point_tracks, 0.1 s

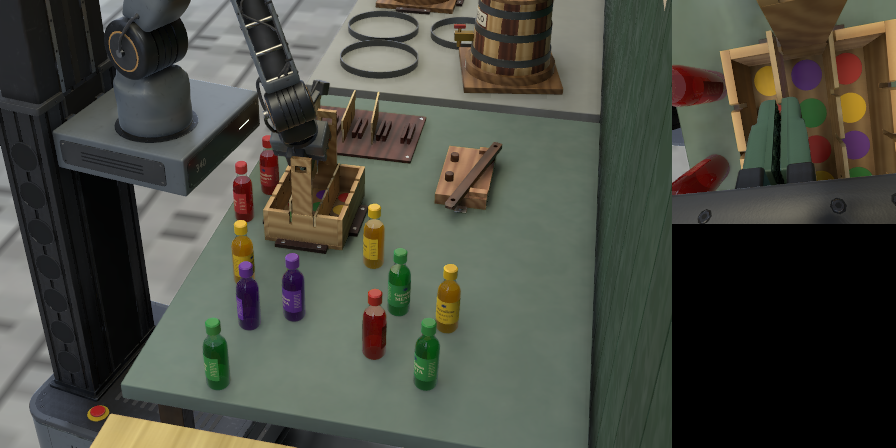R -52 -119 1753, 13 40 91, 97 13 -19, 2. Base. Camera 993, -1 -83 -56
0: (295.8, 125.4, 1.644)
1: (300.8, 157.2, 1.755)
2: (312.6, 158.6, 1.751)
base: (0.000, 0.000, 0.000)

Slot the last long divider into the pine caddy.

0: (295.7, 126.3, 1.646)
1: (301.1, 158.7, 1.756)
2: (311.7, 160.0, 1.752)
base: (0.000, 0.000, -0.001)
